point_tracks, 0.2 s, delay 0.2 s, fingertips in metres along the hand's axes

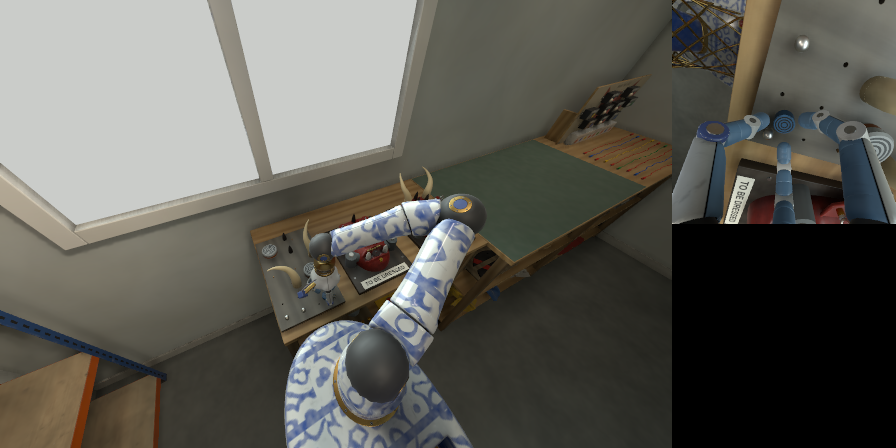R -34 233 766, 0 69 73, -28 -70 66, 39, tips 0 -28 146, 24 14 146, -23 13 146. Base. Camera 1611, 0 -69 -72
0: (323.9, 272.8, 0.679)
1: (327.2, 299.2, 0.747)
2: (323.0, 283.7, 0.785)
3 thumb: (0.000, -0.028, 0.146)
4 index: (0.024, 0.014, 0.146)
5 middle: (-0.023, 0.013, 0.146)
base: (0.000, 0.000, 0.000)

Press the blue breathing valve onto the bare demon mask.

0: (324.0, 274.9, 0.689)
1: (327.0, 299.6, 0.759)
2: (323.4, 286.4, 0.792)
3 thumb: (0.000, -0.023, 0.146)
4 index: (0.021, 0.012, 0.146)
5 middle: (-0.019, 0.011, 0.146)
